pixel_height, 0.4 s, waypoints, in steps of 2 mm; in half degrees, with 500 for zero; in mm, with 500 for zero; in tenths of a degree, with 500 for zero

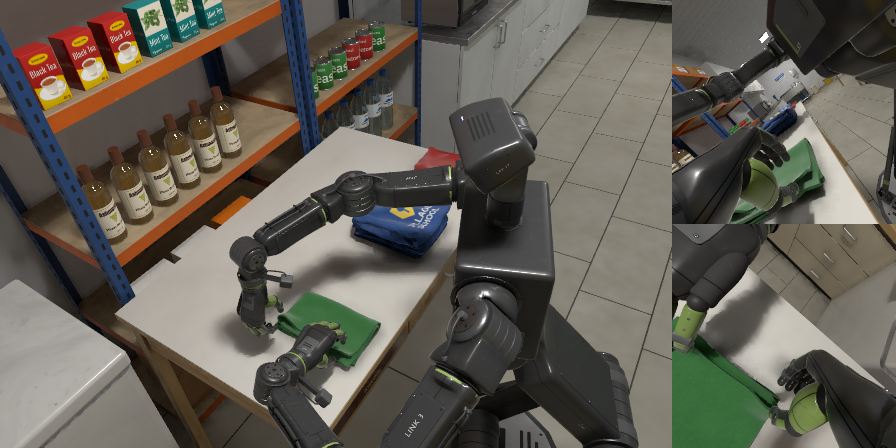R -244 983 834, 29 85 44, -46 53 -71, 30, tips 15 24 124, 21 69 125, 4 70 126, -12 70 122, -28 72 109. L -95 985 732, 27 85 45, -47 53 -71, 31, tips 15 -24 124, 21 -70 125, 4 -69 126, -12 -70 122, -28 -72 109. Base. Camera 1872, -6 64 77, 100 10 0

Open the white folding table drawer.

R270309466483505511501t500500501i500500500m500500500r500500500 L330342464482493509501t500500501i500499500m500500500r500500500l500500500 B500500500
